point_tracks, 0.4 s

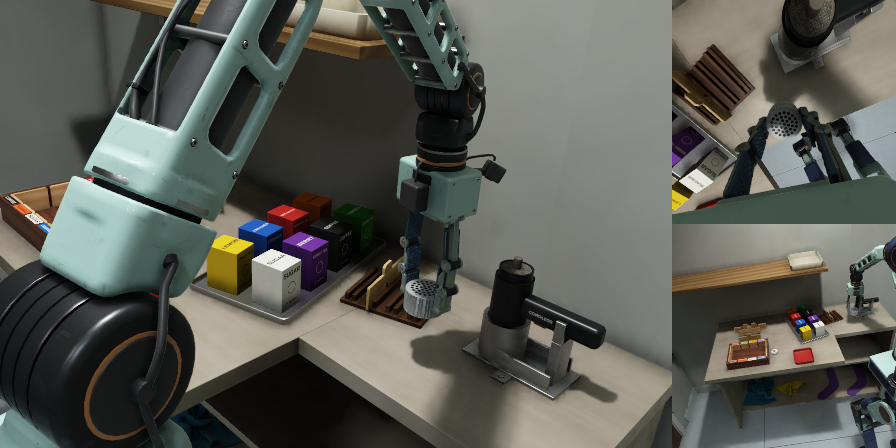R 125 90 896, -4 91 41, 57 36 -74, 53. Base. Camera 556, 5 -91 -41
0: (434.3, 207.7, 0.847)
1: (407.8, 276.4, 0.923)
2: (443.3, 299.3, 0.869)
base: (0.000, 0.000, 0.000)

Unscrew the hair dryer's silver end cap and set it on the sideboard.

0: (427.0, 257.2, 0.877)
1: (402.3, 322.0, 0.947)
2: (435.8, 342.0, 0.904)
